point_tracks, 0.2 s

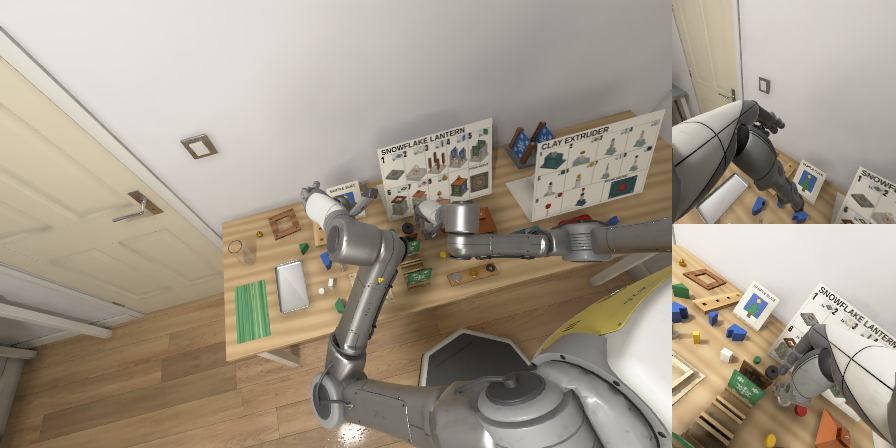R 274 13 976, 7 54 84, -35 -78 52, 4, tips 16 36 134, 17 65 136, 7 48 80, -11 43 71. L 3 -68 734, 34 -23 91, 90 37 -24, 104, tips 9 10 133, 25 -112 135, 7 -113 135, -11 -113 131. Base. Camera 1853, -15 -49 -86
0: (426.7, 205.4, 0.875)
1: (421.5, 230.1, 0.970)
2: (417.8, 224.2, 0.982)
3: (0.016, 0.036, 0.134)
4: (0.017, 0.065, 0.136)
5: (0.007, 0.048, 0.080)
6: (-0.011, 0.043, 0.071)
10: (317.2, 203.1, 0.625)
11: (359.7, 204.0, 0.720)
12: (314.0, 186.4, 0.749)
13: (0.009, 0.010, 0.133)
14: (0.025, -0.112, 0.135)
15: (0.007, -0.113, 0.135)
16: (-0.011, -0.113, 0.131)
base: (0.000, 0.000, 0.000)

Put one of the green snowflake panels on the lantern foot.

0: (419.4, 212.9, 0.873)
1: (414.2, 235.5, 0.971)
2: (411.5, 229.2, 0.983)
4: (0.017, 0.065, 0.135)
5: (0.006, 0.048, 0.079)
10: (317.2, 203.0, 0.625)
11: (359.8, 203.9, 0.720)
12: (314.0, 186.3, 0.750)
